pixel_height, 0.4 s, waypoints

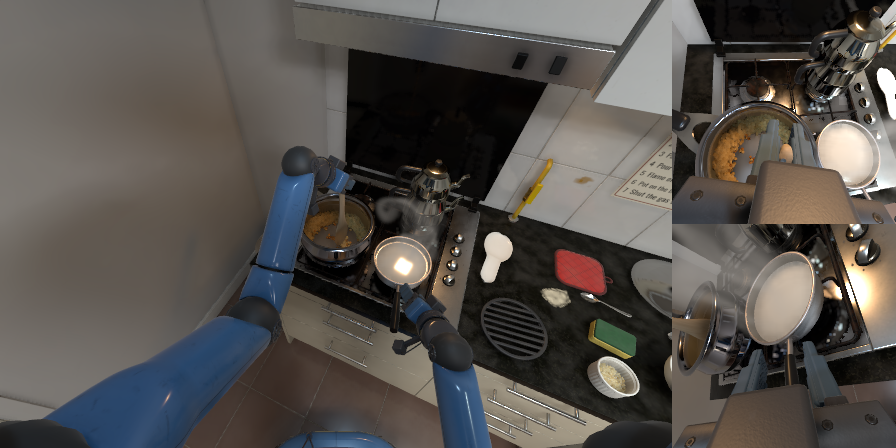R 197 710 356, -8 57 82, 76 56 -32, 42. L 29 546 605, 45 71 54, 77 0 -64, 14. Base. Head 0 50. Camera 911, 0 77 64, 100 0 0

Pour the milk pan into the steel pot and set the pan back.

R411294201 L346177366500500500487 B500500500 E501500
